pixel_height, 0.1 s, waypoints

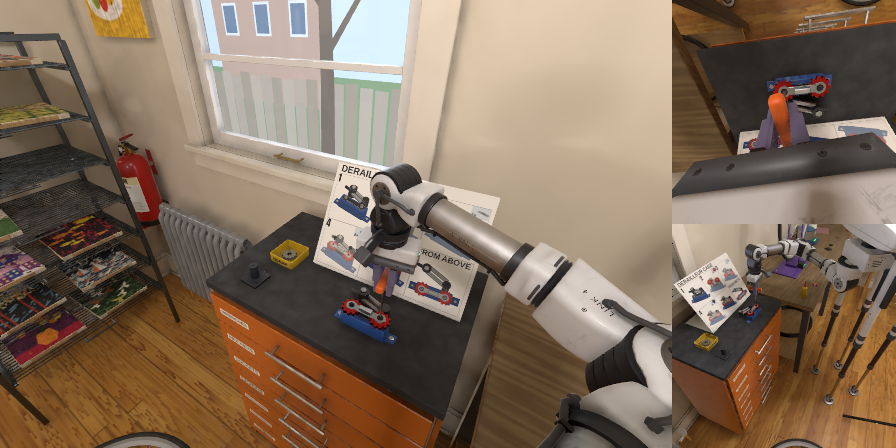R 96 445 451, 0 100 1, -90 0 43, 15. Base. Head -8 33. Camera 594, 0 55 84, 100 0 0

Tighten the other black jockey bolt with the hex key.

R383287147500429499485 B500500500 E502502
